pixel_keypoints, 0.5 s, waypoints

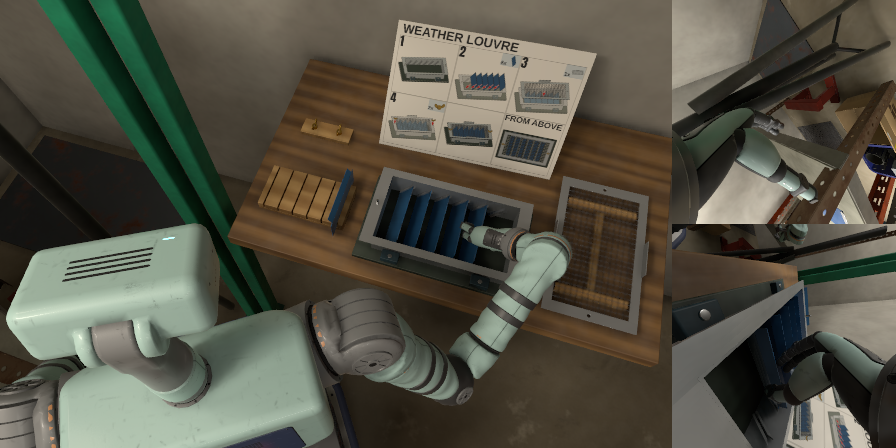R 311 20 1140, 14 -14 98, -96 -27 10, 29, tips 12 19 104, 18 60 106, 3 60 105. L -456 227 1289, -56 81 17, 49 49 -72, 81, tips 13 10 103, 18 -89 104, 3 -90 105. Base. Camera 1968, -5 -45 -89

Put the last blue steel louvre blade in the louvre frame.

R624497463635491464609482468t500499500i500500500m500500500 L338579500t500500500i500500500m500500500 B500500500
